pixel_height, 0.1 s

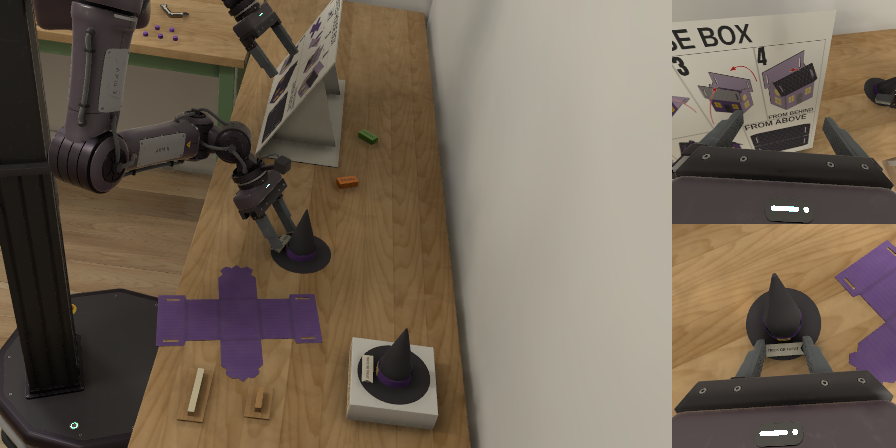R 19 937 1101, 52 82 -23, -40 0 -92, 50. L -18 760 1485, 67 71 -23, -33 0 -94, 110. Base. Camera 965, 8 63 77, 99 -13 0

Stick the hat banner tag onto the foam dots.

R281233028500500500474 L281059205 B500500500
